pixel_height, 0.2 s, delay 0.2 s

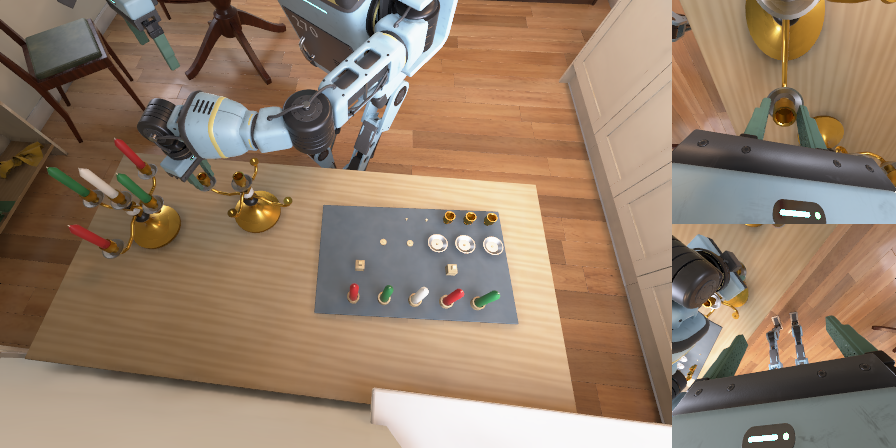R -392 433 613, 0 100 0, -72 0 69, 110. L -371 691 456, 1 100 -1, -43 0 -90, 37. Base. Camera 837, -2 91 42, 100 3 0

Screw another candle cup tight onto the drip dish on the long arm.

R156049404 L202178146500546500481 B500500500
